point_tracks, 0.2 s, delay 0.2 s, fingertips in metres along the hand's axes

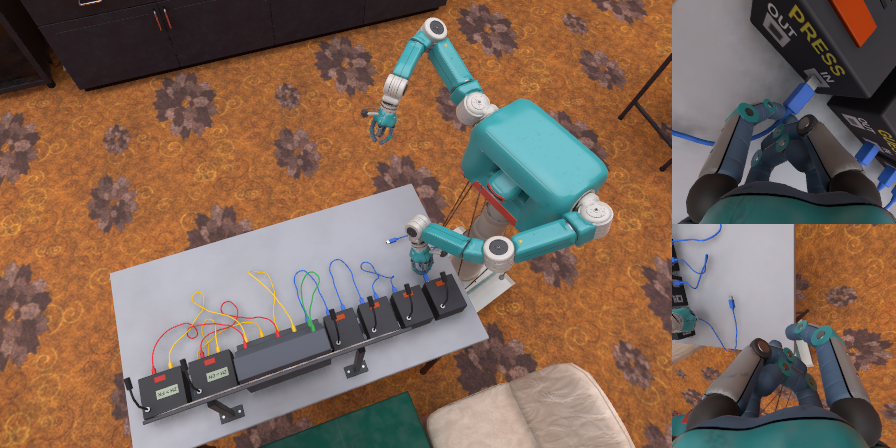R 157 -311 1712, -22 74 63, 45 -50 74, 0, tips 0 18 95, 11 0 123, 0 -16 67, -12 0 123. L 330 180 1747, 21 80 56, 30 50 -81, 0, tips 0 -18 95, 8 0 121, 0 16 67, -7 0 121. Base. Camera 1659, 1 -47 -88
0: (386.7, 110.1, 1.636)
1: (376.3, 140.2, 1.705)
2: (378.4, 138.2, 1.720)
3 thumb: (0.000, 0.018, 0.095)
4 index: (0.011, 0.000, 0.123)
5 middle: (0.000, -0.016, 0.067)
6 ring: (-0.012, 0.000, 0.123)
10: (419.1, 246.3, 1.679)
11: (423.6, 272.3, 1.738)
12: (421.2, 269.2, 1.755)
13 thumb: (0.000, -0.018, 0.095)
14 index: (0.008, 0.000, 0.121)
15 middle: (0.000, 0.016, 0.067)
16 ring: (-0.007, 0.000, 0.121)
base: (0.000, 0.000, 0.000)

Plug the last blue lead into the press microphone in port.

0: (386.7, 110.1, 1.636)
1: (376.3, 140.1, 1.705)
2: (378.4, 138.1, 1.720)
3 thumb: (0.000, 0.023, 0.085)
5 middle: (0.000, -0.016, 0.075)
6 ring: (-0.012, 0.000, 0.122)
10: (419.7, 248.0, 1.676)
11: (424.2, 274.0, 1.736)
12: (421.8, 270.9, 1.752)
13 thumb: (0.000, -0.023, 0.085)
14 index: (-0.001, 0.000, 0.116)
15 middle: (0.000, 0.016, 0.075)
16 ring: (0.002, 0.000, 0.116)
